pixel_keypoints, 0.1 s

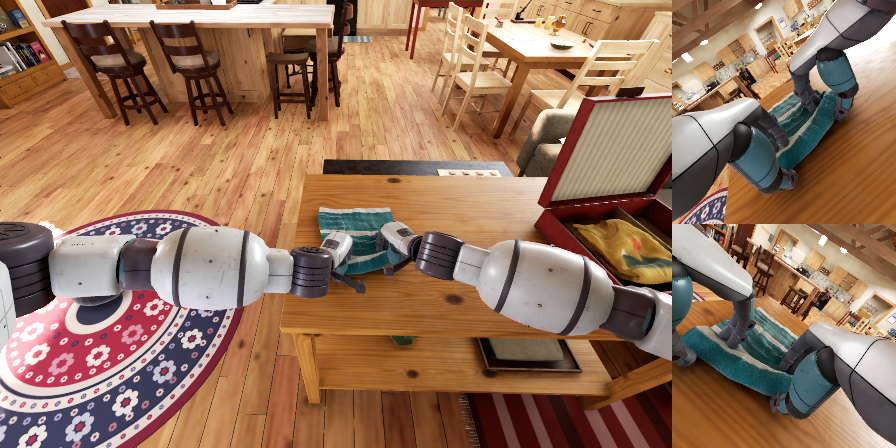R 142 90 814, -9 54 84, -21 -83 52, 43, tips 22 25 153, 29 87 155, 6 89 155. L 16 116 787, 9 54 84, -23 83 -51, 42, tips 22 -26 153, 30 -89 155, 6 -88 155. Base. Head 0 45. Camera 1448, 0 -71 -71

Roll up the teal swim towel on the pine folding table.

R560515495551559501545533494t500503500i500494500m500495500 L501533496503576502507549495t500495500i500506500m500506500 B500500500
